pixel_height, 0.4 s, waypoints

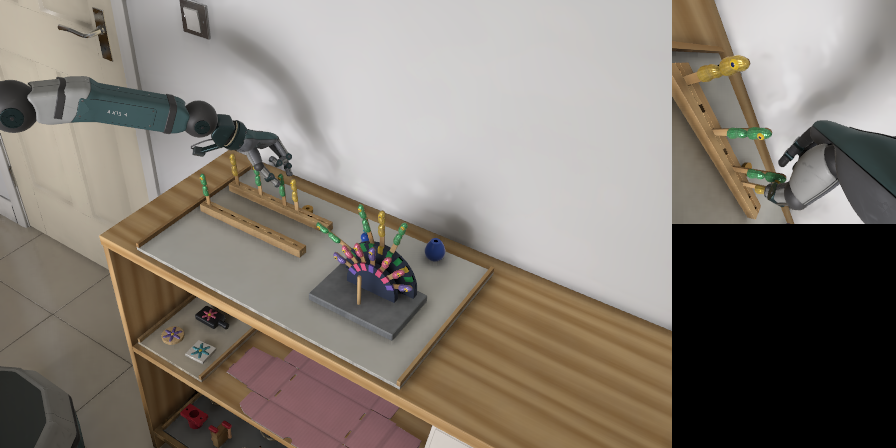R -124 964 1402, 51 81 -30, 59 -7 81, 16, tips 15 25 125, 15 68 125, 7 43 74. Base. Camera 1075, 0 62 79, 100 0 0

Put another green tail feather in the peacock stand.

R281175111500499499493t500506500i500495500m500500499 B500500500
